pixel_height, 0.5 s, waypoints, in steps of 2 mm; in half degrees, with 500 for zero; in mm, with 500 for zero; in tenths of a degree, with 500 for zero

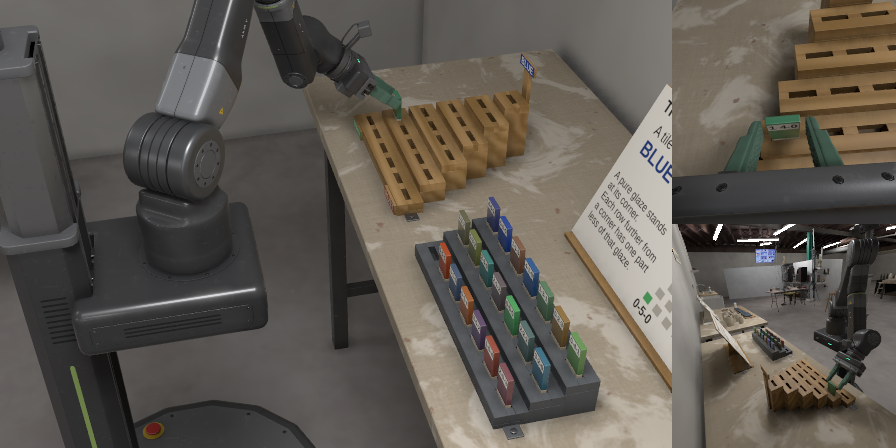R 86 891 1638, 75 64 15, 20 0 -98, 44. Base. Camera 1802, -2 59 80, 100 3 0

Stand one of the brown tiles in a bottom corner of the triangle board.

R390088464499500502501 B500500500
